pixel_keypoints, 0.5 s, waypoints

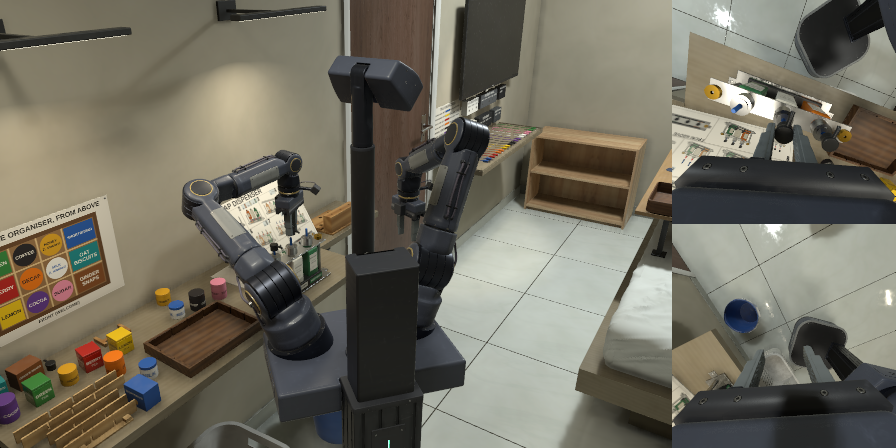R 228 31 1820, 2 91 41, 56 32 -76, 55. L -141 19 1806, 2 91 41, -35 39 -85, 24. Base. Camera 982, -2 -91 -41

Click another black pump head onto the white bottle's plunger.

R571461500562507500578519500 L453456500453510506456506495 B500500500
